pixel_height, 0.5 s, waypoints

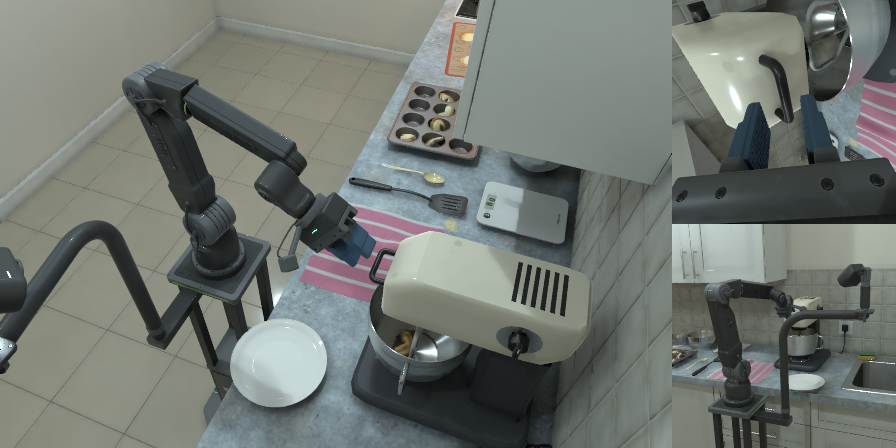R 42 684 570, 76 58 -29, -54 82 21, 31. Camera 996, 0 73 68, 100 0 0

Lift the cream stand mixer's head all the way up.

R377263288500500500500
